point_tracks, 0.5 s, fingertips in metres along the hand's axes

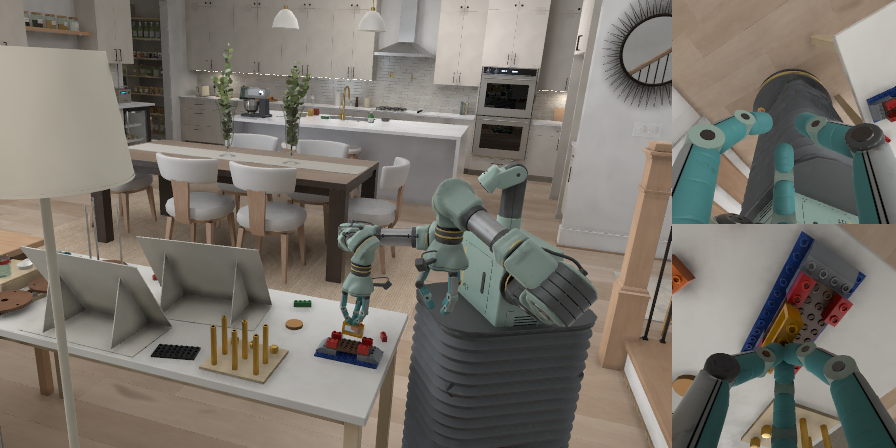R 53 286 1547, -12 96 26, -31 21 -93, 0, tips 0 -8 147, 6 4 147, -6 4 148. L 230 176 1137, -5 95 30, -96 -13 26, 24, tips 0 19 147, 18 -10 147, -18 -10 147. Base. Camera 833, 5 -95 -29
0: (358.0, 281.4, 1.516)
1: (353.6, 317.4, 1.557)
2: (351.7, 319.9, 1.538)
3 thumb: (0.000, -0.008, 0.147)
4 index: (0.006, 0.004, 0.147)
5 middle: (-0.006, 0.004, 0.148)
10: (445.8, 252.1, 1.101)
11: (429.8, 301.6, 1.142)
12: (450.0, 304.9, 1.131)
13 thumb: (0.000, 0.019, 0.147)
14 index: (0.018, -0.010, 0.147)
15 middle: (-0.018, -0.010, 0.147)
base: (0.000, 0.000, 0.000)

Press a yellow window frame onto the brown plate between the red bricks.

0: (357.1, 283.1, 1.518)
1: (353.5, 319.2, 1.558)
2: (351.7, 321.8, 1.539)
3 thumb: (0.000, -0.001, 0.143)
4 index: (-0.003, -0.002, 0.141)
5 middle: (0.005, -0.002, 0.141)
10: (445.8, 252.1, 1.101)
11: (429.7, 301.5, 1.142)
12: (450.1, 304.9, 1.131)
